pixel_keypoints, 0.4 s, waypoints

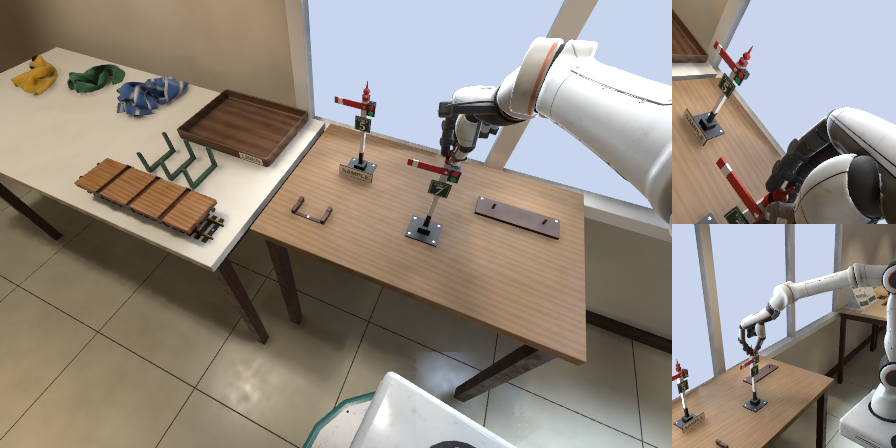R 252 -150 680, 2 54 84, 3 -84 54, 7, tips 21 52 176, 34 81 178, 9 81 178, -14 61 80, -31 59 73. Base. Camera 738, 0 -60 -80

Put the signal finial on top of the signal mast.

R635324502617403499615386504t500499500i500501500m500501500r500500500l501500501 B500500500
